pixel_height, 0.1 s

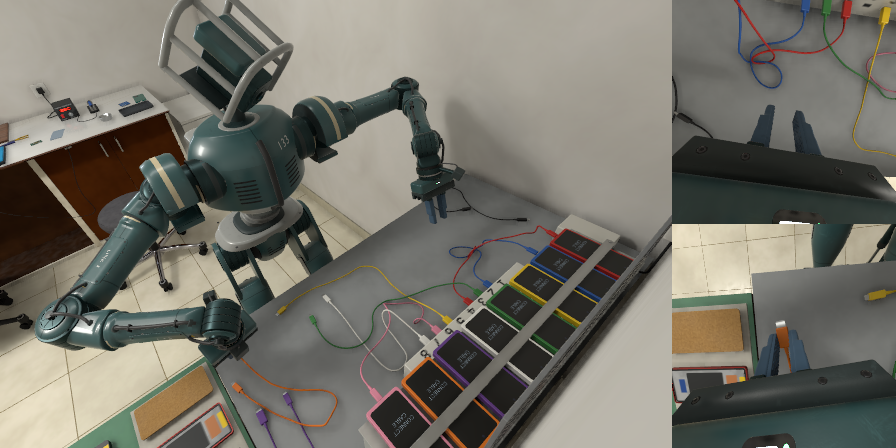R -309 701 382, -25 94 24, 68 -1 73, 15. L 222 646 721, 18 94 -30, -86 0 -51, 27. Base. Camera 766, -7 66 74, 99 10 0

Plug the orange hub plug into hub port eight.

R247346072500535500485 L437215121 B500500500
